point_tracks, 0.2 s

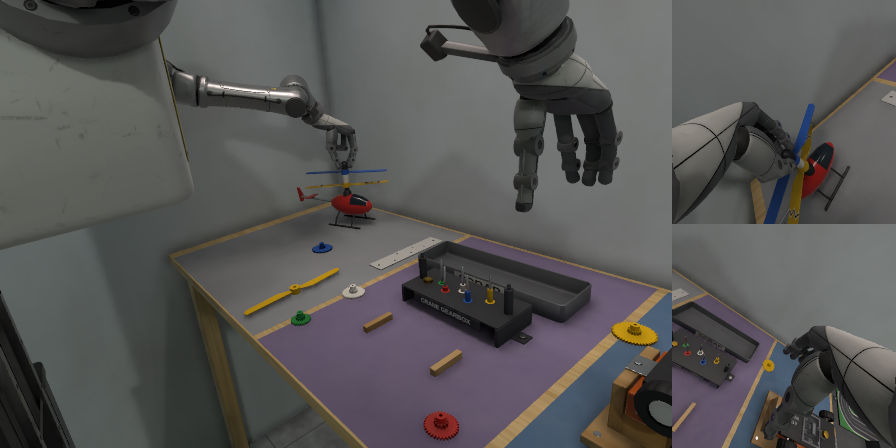R 242 -44 478, 12 93 34, 83 -28 49, 104, tips 9 -10 133, 25 112 135, 7 113 135, -11 113 131. L 21 -169 1184, 12 93 34, -88 27 -40, 10, tips 16 -37 134, 26 -64 136, 6 -63 136, -11 -43 67. Base. Camera 424, -12 -93 -34
0: (556.5, 71.8, 0.437)
1: (516.2, 198.0, 0.448)
2: (580.0, 171.9, 0.508)
3: (0.009, -0.010, 0.133)
4: (0.025, 0.112, 0.135)
5: (0.007, 0.113, 0.135)
6: (-0.011, 0.113, 0.131)
10: (337.4, 118.6, 1.142)
11: (337.9, 163.5, 1.178)
12: (347.3, 161.2, 1.190)
13: (0.016, -0.037, 0.134)
14: (0.026, -0.064, 0.136)
15: (0.006, -0.063, 0.136)
16: (-0.011, -0.043, 0.067)
base: (0.000, 0.000, 0.000)

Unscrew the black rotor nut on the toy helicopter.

0: (556.7, 71.8, 0.437)
1: (516.3, 198.0, 0.448)
2: (580.1, 172.0, 0.508)
10: (338.0, 120.1, 1.144)
11: (340.1, 164.6, 1.179)
12: (345.6, 163.0, 1.190)
13: (0.017, -0.049, 0.130)
14: (0.024, -0.057, 0.133)
15: (0.006, -0.057, 0.133)
16: (-0.011, -0.043, 0.065)
